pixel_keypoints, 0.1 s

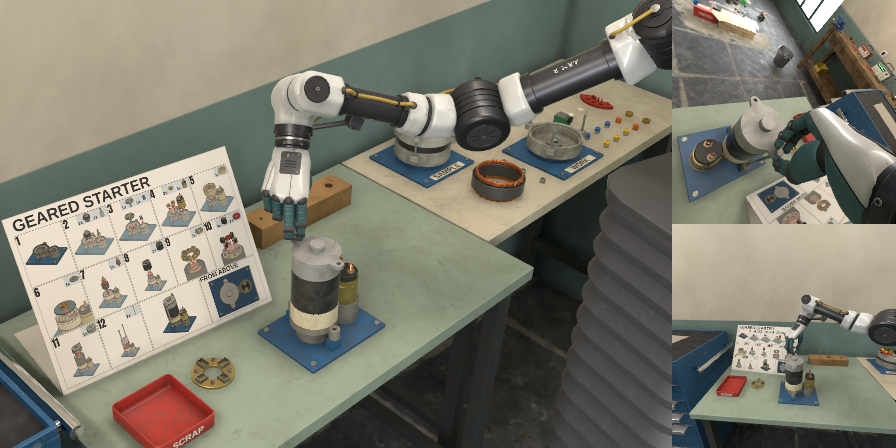R -69 8 1604, -5 83 56, -6 55 -83, 11, tips 15 34 124, 24 60 125, 6 60 125, -10 43 56, -22 42 51. Base. Camera 1107, 5 -83 -56

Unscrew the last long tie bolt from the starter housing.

R461415500463497501455514499t500499500i500500500m500502500r500500501l501500500 B500500500
